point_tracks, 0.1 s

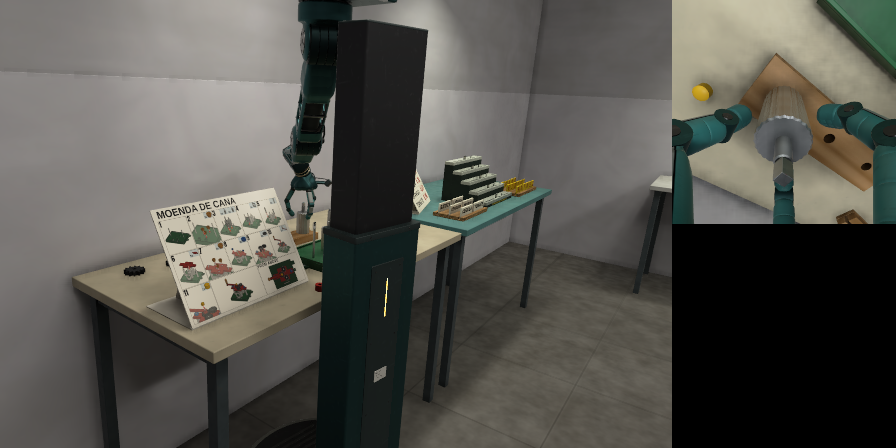R -124 -41 1891, -4 96 27, -51 21 -83, 64, tips 0 -40 152, 35 20 152, -35 20 152. Base. Camera 576, 4 -96 -27
0: (303.1, 180.7, 1.859)
1: (308.4, 210.0, 1.926)
2: (295.9, 214.2, 1.856)
3: (0.000, -0.040, 0.152)
4: (0.035, 0.020, 0.152)
5: (-0.035, 0.020, 0.152)
base: (0.000, 0.000, 0.000)

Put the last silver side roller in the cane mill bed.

0: (303.2, 181.0, 1.858)
1: (308.5, 210.3, 1.925)
2: (296.0, 214.5, 1.856)
3: (0.000, -0.039, 0.152)
4: (0.034, 0.020, 0.152)
5: (-0.034, 0.020, 0.152)
